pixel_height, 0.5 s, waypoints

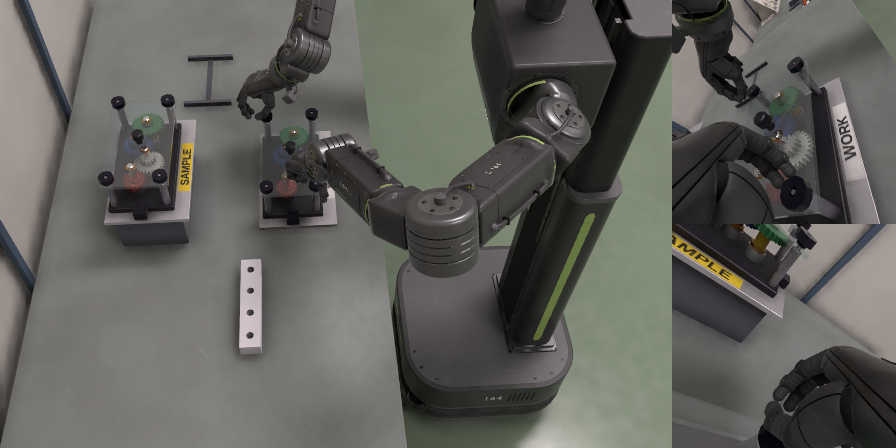R -149 1076 1077, -1 100 0, -96 -1 28, 8, tips 22 42 97, 20 63 105, 5 62 105, -8 35 54, -18 33 50. L -40 1078 896, 0 100 0, 51 0 -86, 45, tips 14 -4 105, 20 -62 105, 5 -61 105, -8 -34 55, -18 -32 50. Base. Camera 1173, 0 80 60, 100 0 0

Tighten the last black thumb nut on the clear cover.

R265115095500435499550t475449502i500499500m500500500r500499501l501500500 L314185095500458500487t500488500i500500500m500500500r500500501l501500500
